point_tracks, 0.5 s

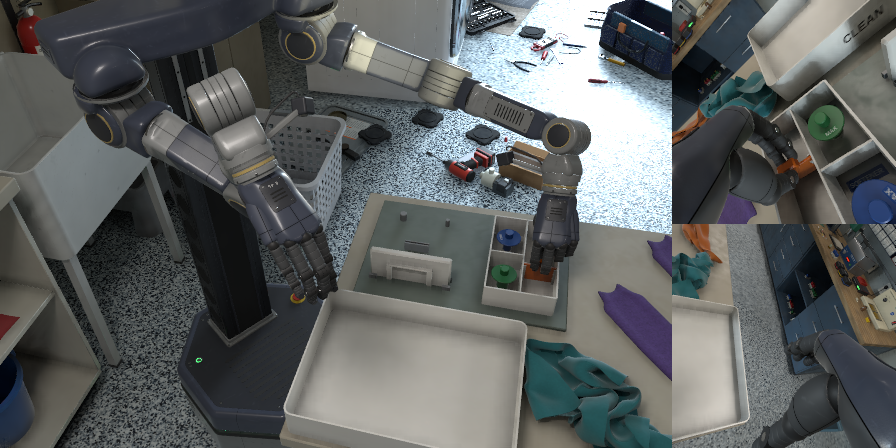R -46 51 879, 6 73 68, 62 51 -59, 96, tips 15 -12 123, 21 106 124, 4 106 125, -13 107 122, -28 104 102. L 383 71 1214, 10 73 67, 28 -67 69, 7, tips 14 -34 124, 23 -56 125, 6 -56 125, -10 -43 55, -22 -42 51. Base. Camera 970, -6 -73 -68
0: (291.7, 193.5, 0.797)
1: (276.3, 238.4, 0.913)
2: (327.1, 284.9, 0.844)
3: (0.015, -0.012, 0.123)
4: (0.021, 0.106, 0.124)
5: (0.004, 0.106, 0.125)
6: (-0.013, 0.107, 0.122)
7: (-0.028, 0.104, 0.102)
10: (547.3, 213.6, 1.134)
11: (539.8, 256.1, 1.224)
12: (538.9, 266.3, 1.205)
13: (0.014, -0.034, 0.124)
14: (0.023, -0.056, 0.125)
15: (0.006, -0.056, 0.125)
16: (-0.010, -0.043, 0.055)
17: (-0.022, -0.042, 0.051)
base: (0.000, 0.000, 0.000)

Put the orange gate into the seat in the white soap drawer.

0: (291.2, 193.4, 0.797)
1: (276.0, 238.4, 0.913)
2: (326.8, 284.8, 0.844)
10: (546.8, 214.7, 1.135)
11: (539.3, 258.4, 1.223)
12: (538.6, 266.0, 1.209)
13: (0.014, -0.035, 0.124)
14: (0.023, -0.055, 0.125)
15: (0.006, -0.055, 0.125)
16: (-0.010, -0.042, 0.056)
